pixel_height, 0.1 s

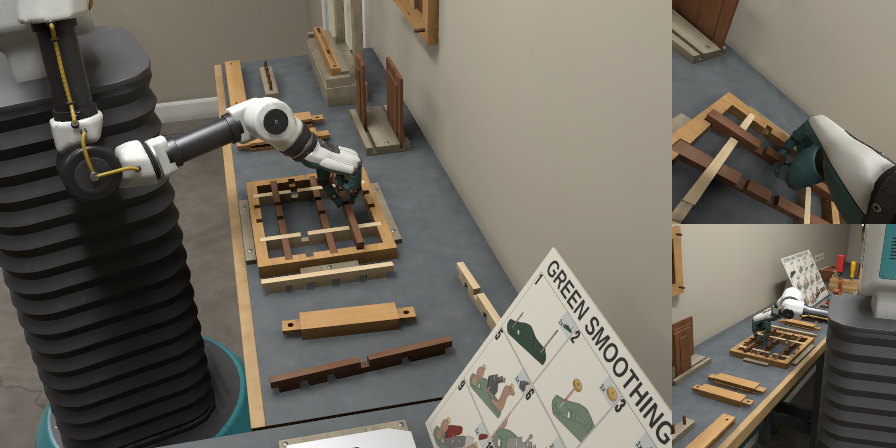R -21 760 1235, 12 99 -2, 98 -11 16, 1, tips 15 34 124, 16 56 125, 6 45 63, -10 43 56, -21 40 53. Base. Camera 797, -3 55 83, 100 5 0

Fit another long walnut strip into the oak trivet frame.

R345200032500500500499t501512496i502490496m500500500r499499500l500501500 B500500500
